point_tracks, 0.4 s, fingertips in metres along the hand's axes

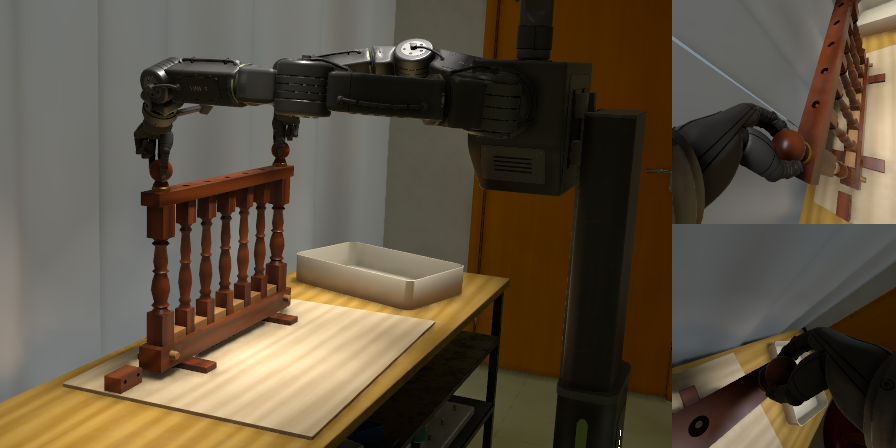R -137 -180 2176, -4 98 18, -6 -18 98, 35, tips 13 15 104, 20 62 105, 5 64 105, -8 34 49, -18 33 44. L -339 -103 1729, -4 98 18, 40 18 -90, 35, tips 14 -16 104, 21 -64 105, 6 -63 105, -8 -34 49, -18 -33 44. Base. Camera 658, 4 -98 -19
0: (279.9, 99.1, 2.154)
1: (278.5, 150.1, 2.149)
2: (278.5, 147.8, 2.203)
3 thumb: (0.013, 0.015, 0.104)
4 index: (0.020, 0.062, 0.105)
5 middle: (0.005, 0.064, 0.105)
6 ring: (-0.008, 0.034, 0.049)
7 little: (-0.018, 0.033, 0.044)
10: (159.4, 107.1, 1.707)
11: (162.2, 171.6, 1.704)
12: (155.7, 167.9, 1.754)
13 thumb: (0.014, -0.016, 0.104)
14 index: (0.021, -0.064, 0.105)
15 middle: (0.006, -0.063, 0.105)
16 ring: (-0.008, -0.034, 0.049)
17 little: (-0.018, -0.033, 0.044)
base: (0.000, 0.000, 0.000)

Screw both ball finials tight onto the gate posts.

0: (281.1, 98.1, 2.153)
1: (279.4, 148.9, 2.154)
2: (279.8, 147.2, 2.194)
3 thumb: (0.014, 0.036, 0.099)
4 index: (0.019, 0.052, 0.103)
5 middle: (0.005, 0.054, 0.102)
6 ring: (-0.009, 0.036, 0.047)
7 little: (-0.018, 0.034, 0.043)
10: (160.4, 106.1, 1.706)
11: (162.0, 170.2, 1.710)
12: (158.0, 167.3, 1.747)
13 thumb: (0.014, -0.043, 0.095)
14 index: (0.019, -0.048, 0.102)
15 middle: (0.005, -0.049, 0.101)
16 ring: (-0.009, -0.035, 0.047)
17 little: (-0.018, -0.034, 0.043)
